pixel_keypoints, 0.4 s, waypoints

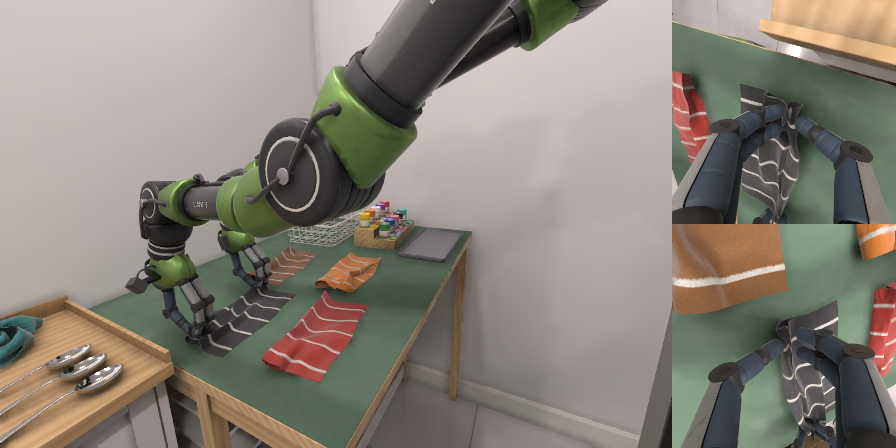R -198 142 761, 37 92 7, 79 -27 -55, 13, tips 0 -9 144, 12 21 146, -12 21 146. L -260 191 580, 37 93 7, -85 31 42, 12, tips 0 20 144, 12 -9 146, -12 -9 146. Base. Camera 1127, -4 -97 -25

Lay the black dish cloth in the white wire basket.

R400519501412589510427582490t500479502i500506501m500507501 L334563500350655510371647490t500509501i500481501m500482501 B500500500
